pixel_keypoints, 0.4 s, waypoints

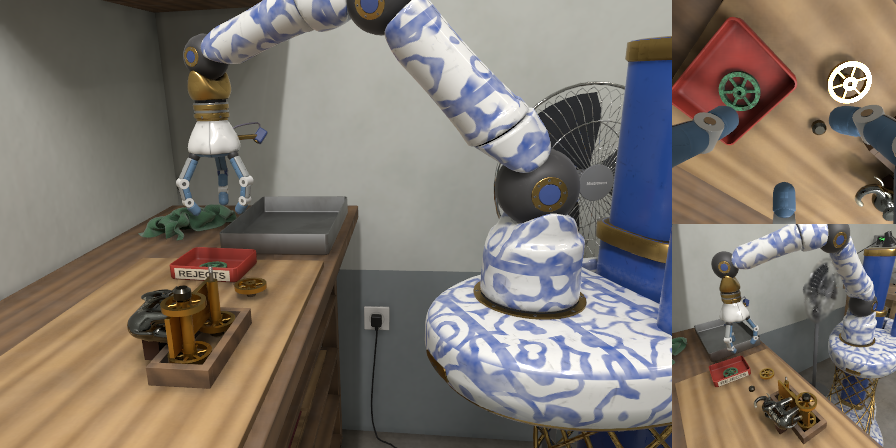R -209 -36 915, 3 96 27, 7 27 -96, 71, tips 0 -44 146, 37 22 147, -38 22 146. Base. Camera 378, -3 -96 -28

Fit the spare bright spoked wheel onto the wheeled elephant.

R394374450394470454406489450t500500500i500500500m500500500
